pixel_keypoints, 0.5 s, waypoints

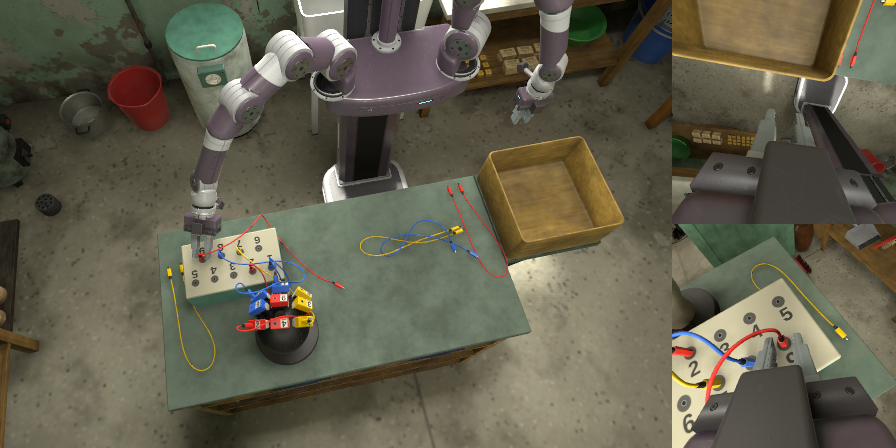R -397 88 1399, -13 93 34, -99 -16 6, 26. L 570 -328 1460, -3 41 91, -98 16 -10, 26. Base. Camera 1446, 1 -41 -91

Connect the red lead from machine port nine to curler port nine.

R378428463389490458378487473 L698302500 B500500500
